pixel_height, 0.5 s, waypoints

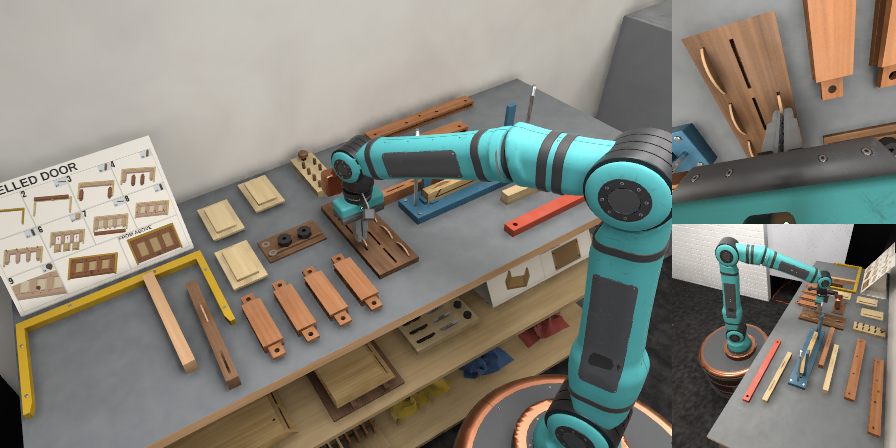R -12 869 943, 0 100 1, -88 0 -47, 3. Base. Camera 915, -5 66 75, 100 8 0

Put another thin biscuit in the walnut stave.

R329246088500500500497
